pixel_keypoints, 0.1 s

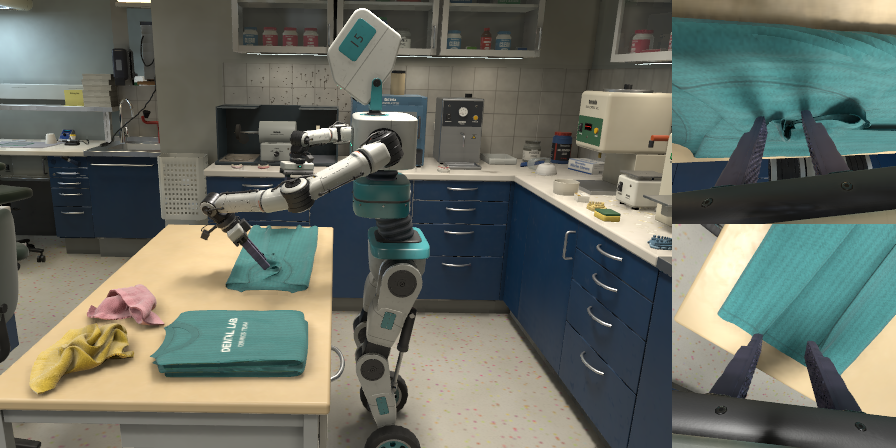R -172 -88 2258, -11 96 25, -88 3 -48, 55. L -238 128 1826, 58 73 36, -25 -26 93, 44. Base. Camera 1442, 2 -96 -26

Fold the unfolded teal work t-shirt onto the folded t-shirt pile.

R460423500 L404518500426553500430562501
